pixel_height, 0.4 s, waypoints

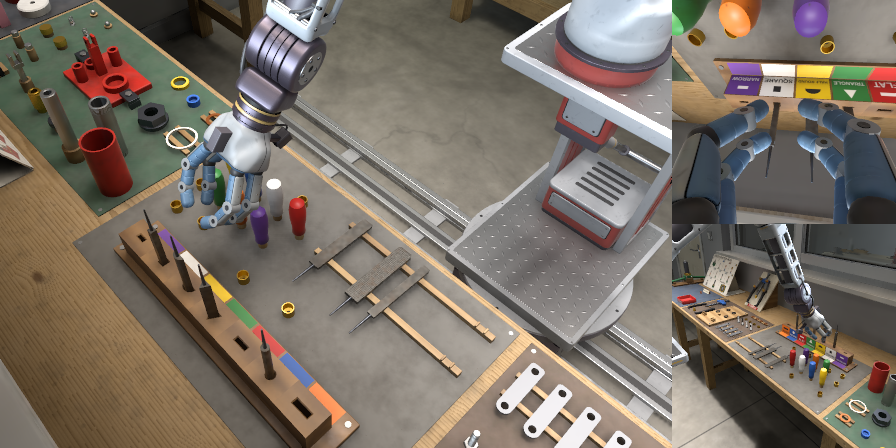R -179 647 550, -47 82 -31, 67 11 -73, 27, tips 18 -22 147, 18 21 146, -18 22 147, -18 -22 146. Camera 786, 0 78 63, 100 0 0

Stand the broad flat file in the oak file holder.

R251208130541505473501t500500500i500500500m500500500r500500500
